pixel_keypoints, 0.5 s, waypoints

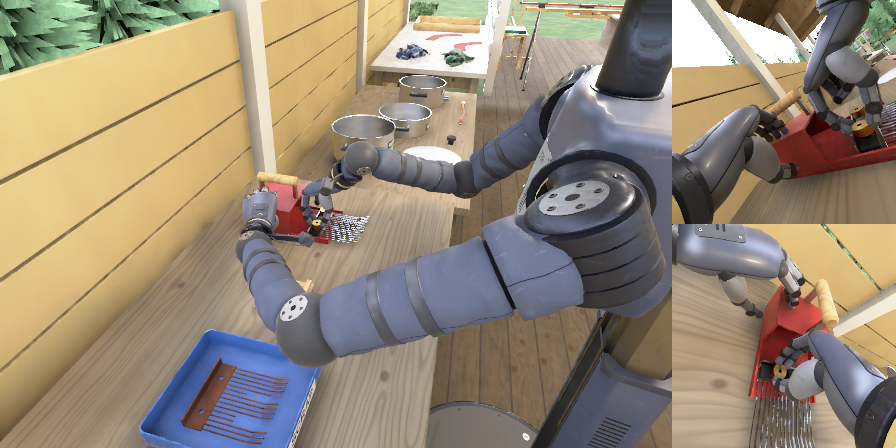R -47 -9 1036, -3 82 57, -83 -33 44, 18, tips 15 30 124, 24 63 125, 6 63 125, -10 42 56, -22 42 51. L -157 -24 1015, -5 16 99, 4 99 -15, 48, tips 15 -15 124, 20 -78 126, 3 -78 125, -13 -79 122, -28 -81 110. Base. Camera 628, 0 -82 -57

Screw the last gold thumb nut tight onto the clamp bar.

R478432501481498502478489503t501511497i499496499m500494498r500499500l501499501 L430476510436508509435477508t500500500i501501499m501521494r500500500l500500500 B500500500
